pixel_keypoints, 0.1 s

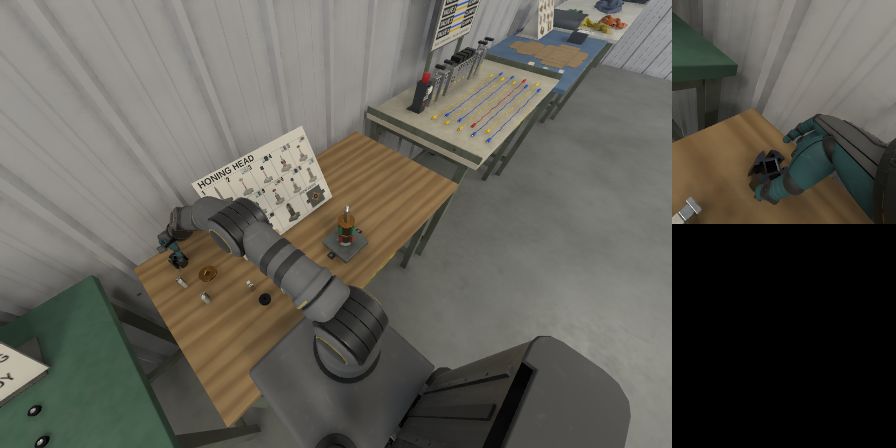R -532 96 807, -16 79 60, -85 -42 32, 45, tips 12 0 105, 13 78 106, 6 37 62. Base. Camera 761, 0 -61 -80

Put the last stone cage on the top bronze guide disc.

R332505524346553524336542519t500503500i500497500m500500500
